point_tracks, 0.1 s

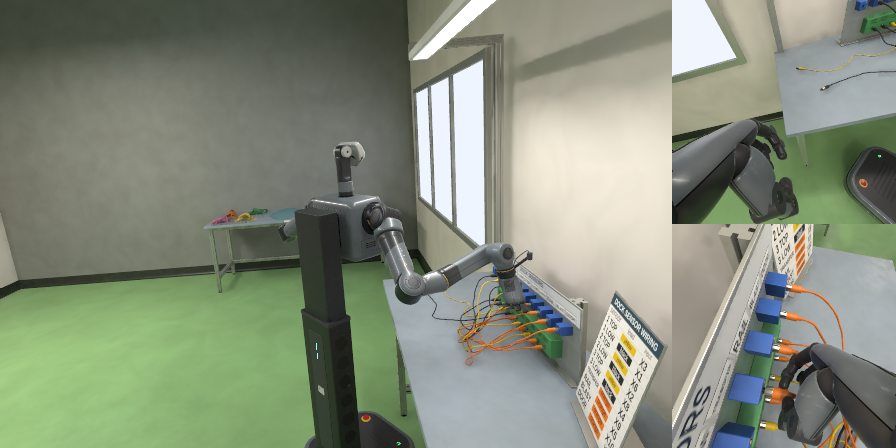R 677 297 1521, 51 61 60, -16 75 -64, 0, tips 13 36 107, 25 57 111, 6 45 64, -14 42 56. L 100 143 2345, -13 98 -15, -94 -17 -29, 13, tips 18 -26 108, 26 -67 108, 6 -44 75, -13 -41 67. Base. Camera 849, -9 -97 -22
0: (513.2, 287.5, 1.449)
1: (521.2, 302.3, 1.528)
2: (521.9, 307.2, 1.515)
3: (0.013, 0.036, 0.107)
4: (0.025, 0.057, 0.111)
5: (0.006, 0.045, 0.064)
6: (-0.014, 0.042, 0.056)
10: (355.5, 227.5, 2.362)
11: (350.1, 248.1, 2.340)
12: (355.5, 249.0, 2.350)
13: (0.018, -0.026, 0.108)
14: (0.026, -0.067, 0.108)
15: (0.006, -0.044, 0.075)
16: (-0.013, -0.041, 0.067)
base: (0.000, 0.000, 0.000)

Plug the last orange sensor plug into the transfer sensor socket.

0: (514.0, 286.5, 1.451)
1: (521.9, 301.1, 1.530)
2: (522.7, 306.0, 1.517)
3: (0.021, 0.055, 0.095)
4: (0.023, 0.034, 0.093)
6: (-0.013, 0.042, 0.057)
10: (356.0, 227.6, 2.364)
11: (350.5, 248.2, 2.342)
12: (356.0, 249.1, 2.351)
13: (0.017, -0.026, 0.107)
14: (0.026, -0.067, 0.109)
15: (0.006, -0.043, 0.074)
16: (-0.013, -0.040, 0.066)
base: (0.000, 0.000, 0.001)
